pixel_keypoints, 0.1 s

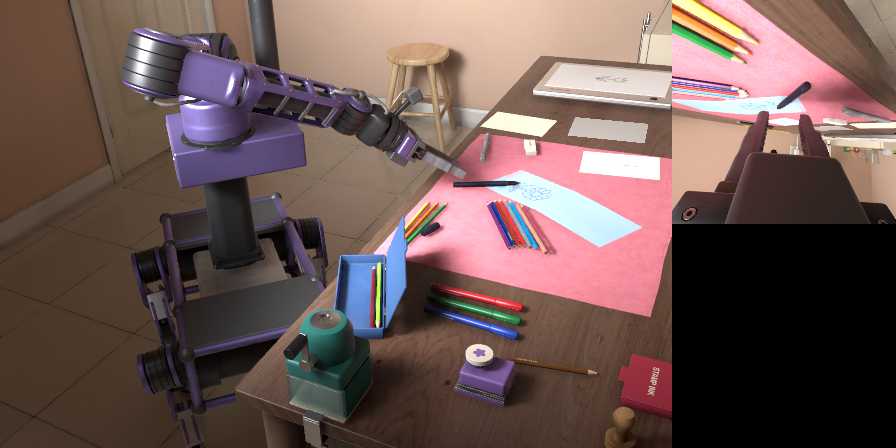R 228 -107 1324, 84 38 38, -18 -47 86, 34. Camera 634, -7 -87 -50

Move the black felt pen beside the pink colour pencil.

R572379517625429514618412514
